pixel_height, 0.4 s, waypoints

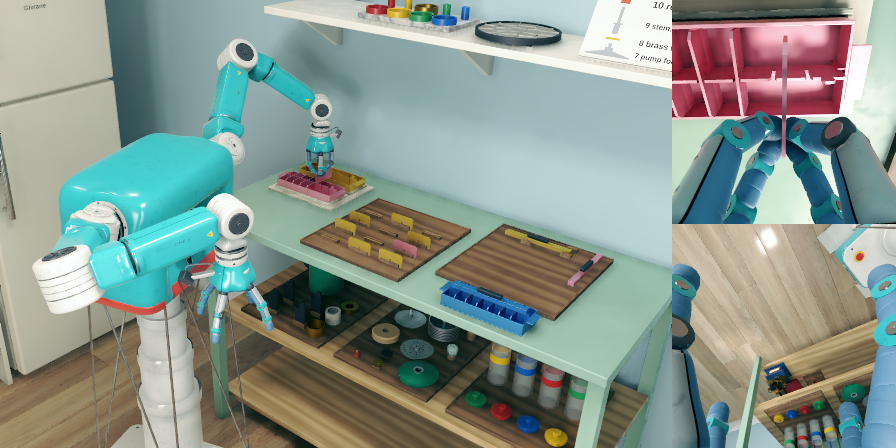R -178 800 1211, 0 100 0, 36 0 93, 126, tips 0 -73 123, 72 0 123, 0 72 123, -72 0 123. L -33 905 2198, 0 100 0, 100 0 9, 1, tips 0 7 122, 7 0 123, 0 -7 122, -7 0 122. Base. Camera 1006, 1 44 90, 100 -2 0

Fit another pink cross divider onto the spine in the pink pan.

R234316206500500500500m500500500r500500500 L317174091500497500499t500480486i470501475m501526479r528501477 B500500500
